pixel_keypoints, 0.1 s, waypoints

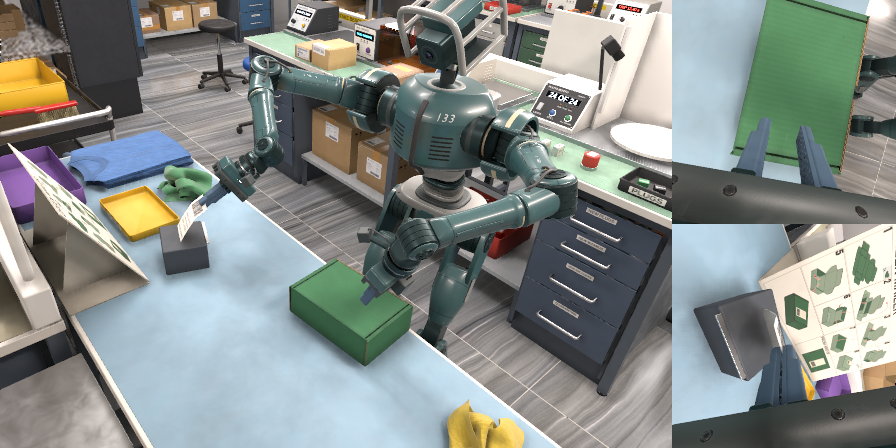R -332 -55 1326, -79 60 7, -50 -59 -64, 0. L 76 148 1096, -34 58 74, 69 -38 61, 28. Base. Camera 1726, 4 -83 -56

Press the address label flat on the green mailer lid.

R405416494370463494365456494 L559559500542596500527612500 B500500500
